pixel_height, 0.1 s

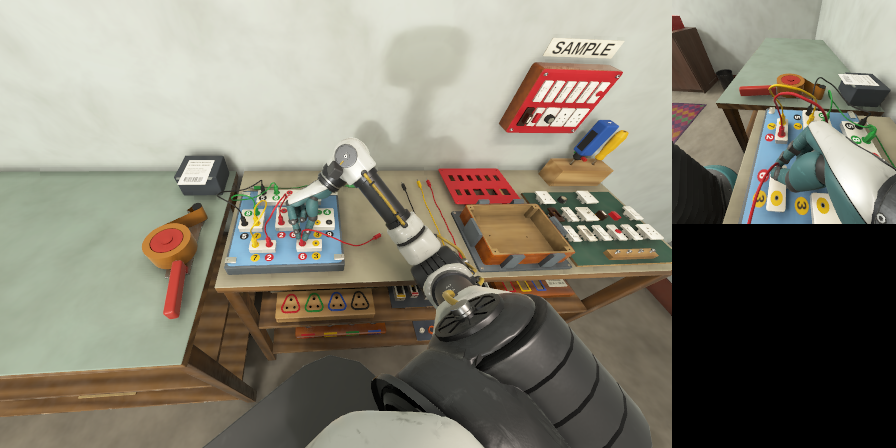R -61 497 382, -4 84 -54, -98 7 18, 0, tips 18 36 126, 18 51 126, 7 45 65, -10 42 58, -22 41 52. Base. Head -38 46. Camera 579, 4 76 64, 100 -5 0

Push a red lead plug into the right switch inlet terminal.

R300233081500500499500t497513497i501491497m500500500r500500500l501500501 B500500500
